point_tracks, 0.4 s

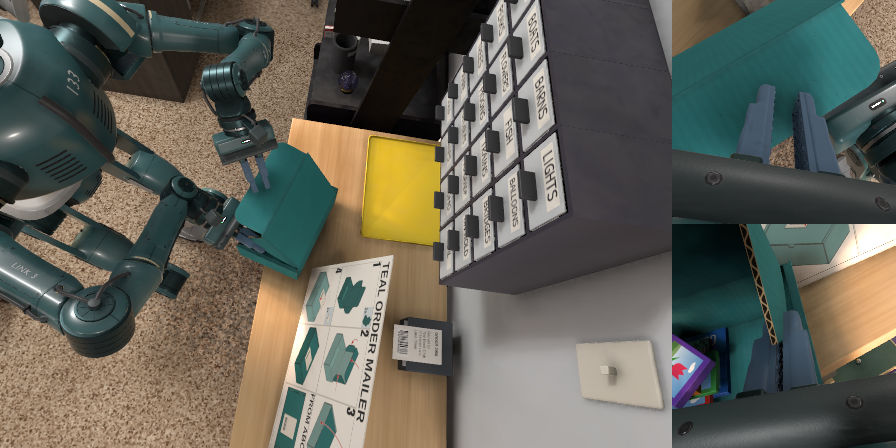R -174 52 826, 74 55 38, -44 83 -34, 2. L -159 -84 743, 16 77 61, -91 35 -21, 16. Base. Camera 917, 10 -35 -93
0: (214.9, 216.7, 0.780)
1: (262.3, 241.5, 0.830)
2: (257.4, 249.6, 0.822)
10: (240.4, 129.2, 0.670)
11: (250.6, 185.8, 0.740)
12: (266.9, 180.2, 0.747)
base: (0.000, 0.000, 0.000)

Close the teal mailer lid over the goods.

0: (215.5, 216.5, 0.779)
1: (262.4, 242.2, 0.828)
2: (257.9, 249.5, 0.821)
10: (239.4, 130.9, 0.674)
11: (248.7, 186.8, 0.745)
12: (265.2, 181.5, 0.752)
